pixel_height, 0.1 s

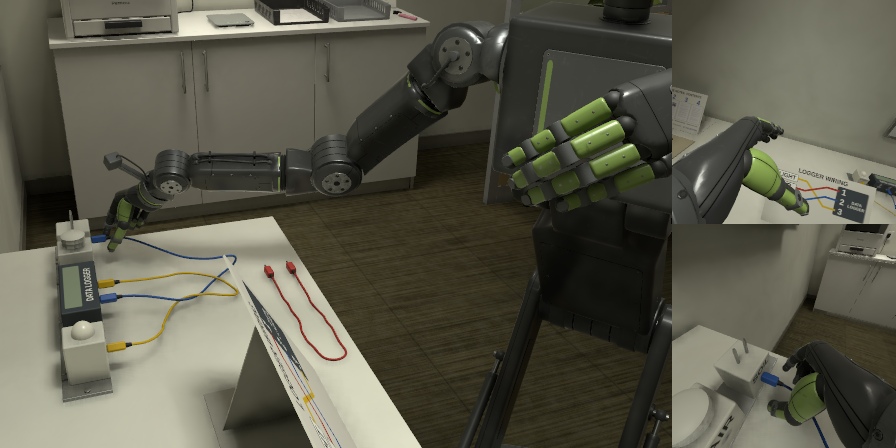R -428 678 1278, -46 86 -22, -41 2 91, 31, tips 15 16 125, 15 81 125, 7 43 72, -10 40 65, -21 39 59. L 186 226 589, -66 65 39, 62 17 77, 96, tips 15 12 123, 21 -106 124, 4 -106 125, -13 -107 122, -28 -104 102. Base. Camera 719, 1 45 89, 100 -2 0

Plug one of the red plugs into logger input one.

R111228058499499501501t500499500i500498500m500500501r500500500l500500500 L548155492 B500500500
